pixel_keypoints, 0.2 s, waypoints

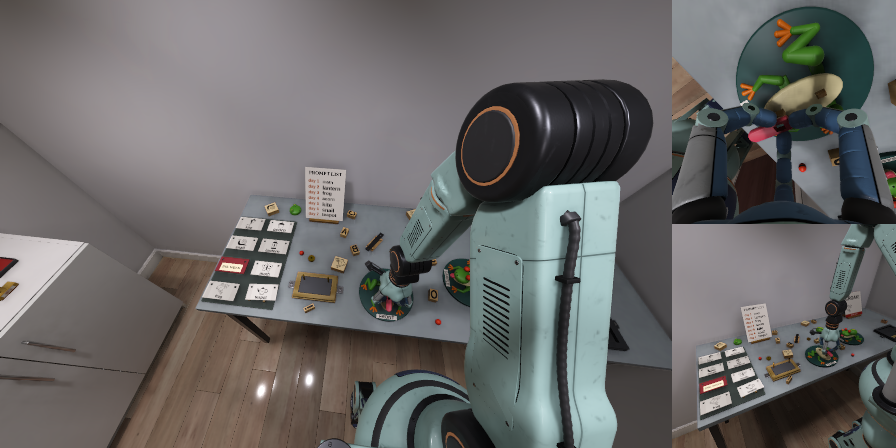R 169 234 719, -1 61 79, 91 -31 25, 17, tips 0 -18 133, 13 7 132, -15 9 133. Base. Camera 768, 0 -61 -79

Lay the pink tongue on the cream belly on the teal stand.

R560585503548610505554606500t500503498i500499500m503496498
